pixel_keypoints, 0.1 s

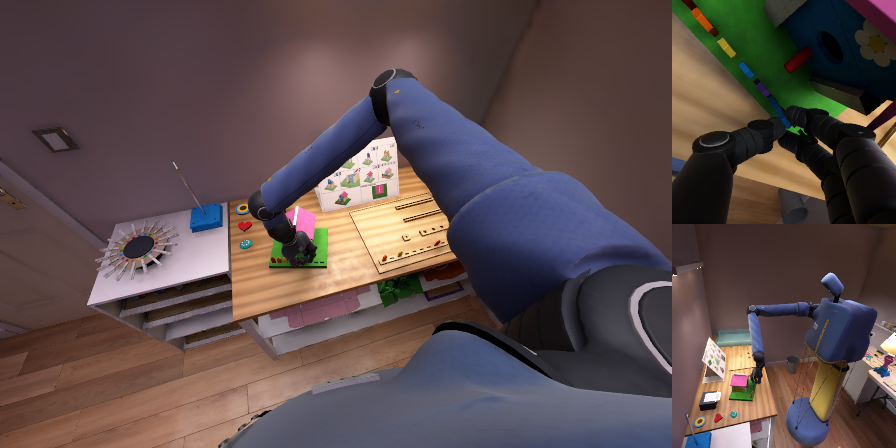R -117 135 975, 20 47 86, 63 -73 25, 0, tips 0 -9 176, 15 10 178, -15 4 177. Base. Head -22 50. Camera 912, 0 -64 -77

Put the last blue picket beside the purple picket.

R459532503468552502471546502t500506498i500493497m500497499 B500500500
